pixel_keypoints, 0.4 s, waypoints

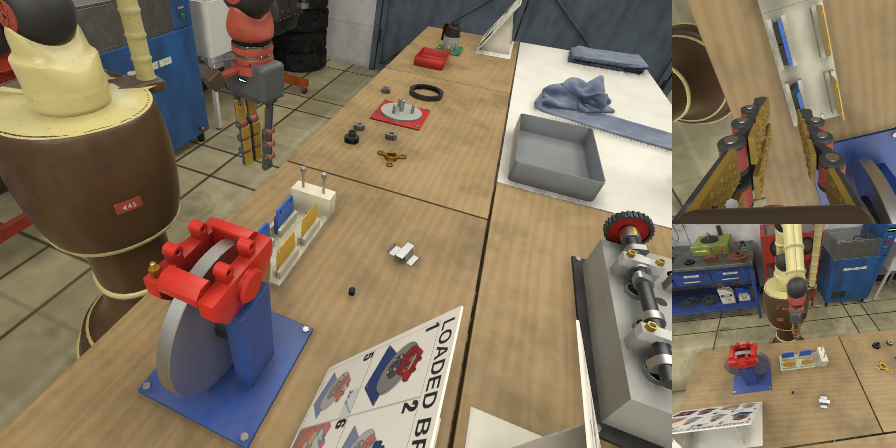R -145 -130 716, -8 75 66, 80 44 -40, 26. Base. Camera 605, 7 -76 -65

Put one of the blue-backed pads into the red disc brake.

R414381498410461491428470502
